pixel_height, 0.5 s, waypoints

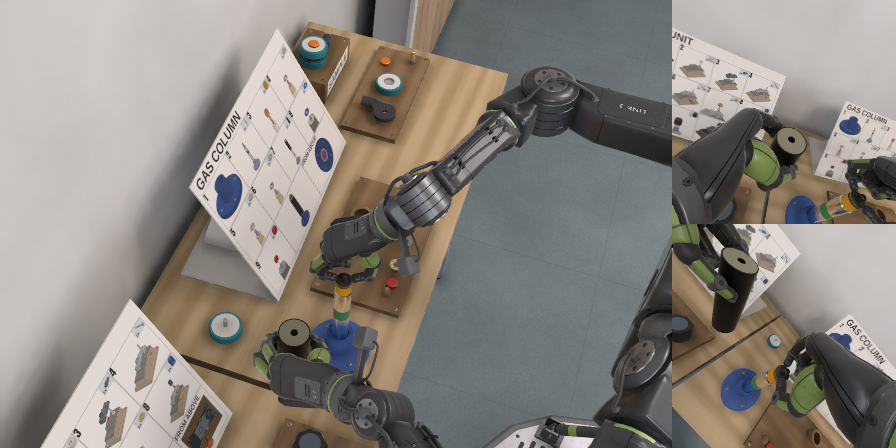R 61 1223 857, 0 100 1, -100 0 4, 10, tips 18 29 107, 18 64 108, 6 44 65, -10 41 58, -22 41 53. L -16 1190 721, -8 53 84, 100 1 9, 39, tips 15 -18 124, 23 -71 125, 6 -74 125, -10 -43 56, -22 -42 51. Base. Camera 1427, 3 78 62, 100 -4 0

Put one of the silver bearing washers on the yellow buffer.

R343282196500500500490t500503498i501496498m500500501r500498501l500499501 L292341238500501501486t504472493i499513497m499514495r500500500l500500500 B501500500
